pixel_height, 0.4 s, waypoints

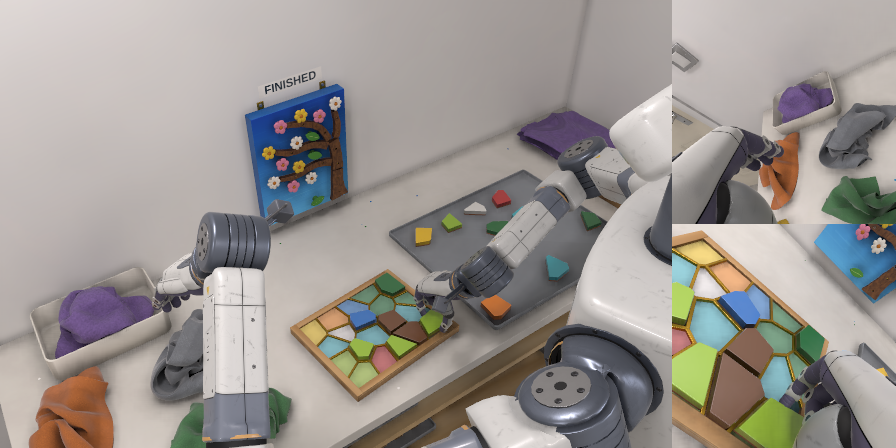R 155 993 892, 1 100 0, -65 0 76, 26, tips 16 18 125, 15 73 125, 7 45 63, -10 43 56, -22 42 51. L -213 670 626, 0 100 0, 79 0 -61, 96, tips 15 12 123, 21 -106 124, 4 -106 125, -12 -107 122, -28 -104 102. Base. Camera 1028, -3 63 77, 100 5 0

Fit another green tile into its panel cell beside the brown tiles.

R432317035500500500508t499496499i500506500m500499501r501500500l500500500 L208312358 B500500500
